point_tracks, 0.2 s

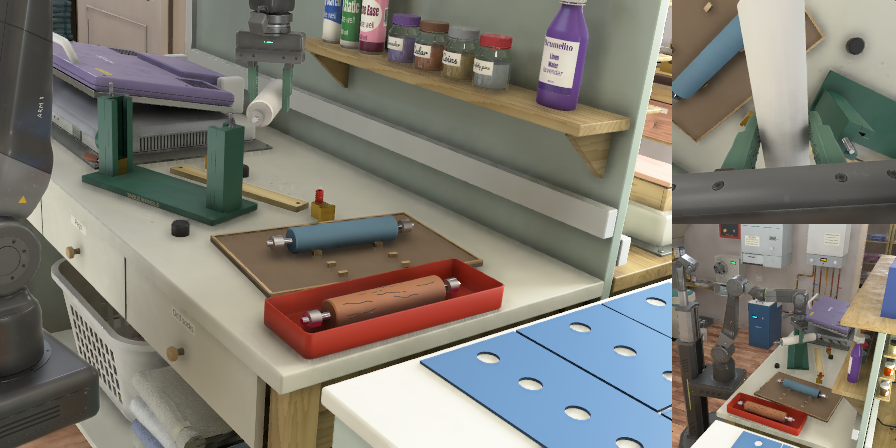R -113 -205 1474, -5 94 33, -99 -7 7, 43. Camera 570, 7 -93 -35
0: (270.3, 31.0, 1.434)
1: (287.2, 103.7, 1.472)
2: (250.4, 101.3, 1.477)

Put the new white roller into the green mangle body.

0: (242.4, 17.2, 1.466)
1: (256.9, 87.8, 1.510)
2: (226.1, 87.4, 1.500)
